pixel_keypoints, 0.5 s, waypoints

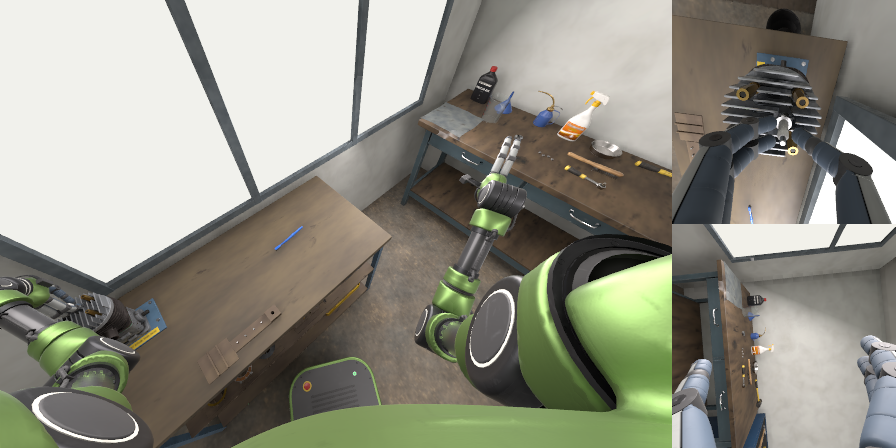R 487 -180 726, 46 -73 51, 0 -57 -82, 126, tips 0 -87 139, 12 86 140, -12 85 140. L -818 248 732, 2 57 82, -71 -57 42, 16, tips 0 17 145, 12 -16 146, -12 -16 146. Base. Camera 1029, 0 -57 -82

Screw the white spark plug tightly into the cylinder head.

R652449500646435495671383506t500500500i500501499m500500499 L194596494233609497238624494t500502501i500497500m500498501 B500500500
